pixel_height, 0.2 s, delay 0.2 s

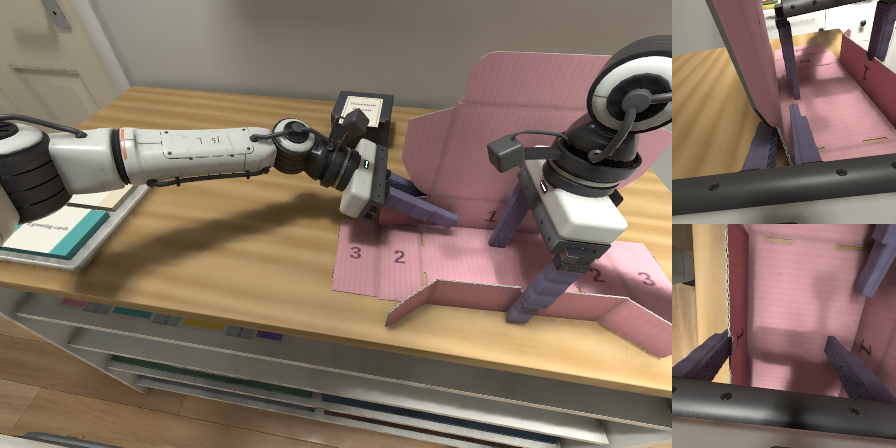R 243 365 237, -1 100 -4, 16 4 99, 114. L 174 345 335, 92 37 -15, -16 0 -99, 17. Base. Head 10 48. Camera 381, 0 74 67, 100 0 0

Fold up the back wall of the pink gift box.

R512269028498500500501 L445211034500500500483 B500500500 E499499
